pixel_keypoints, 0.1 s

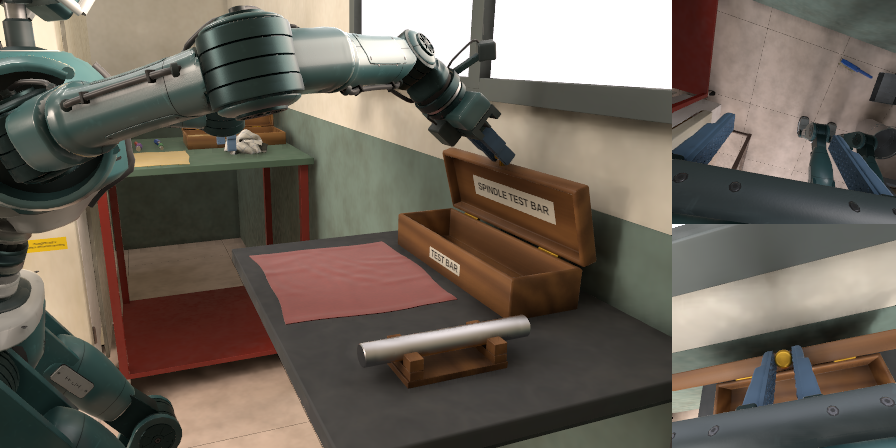R 243 -105 841, 72 54 43, 34 27 -90, 20. L -270 -200 1388, 1 96 29, 39 26 -88, 110. Base. Camera 328, -1 -96 -29

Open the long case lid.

R627317512670389509684395514 L387303500 B500500500
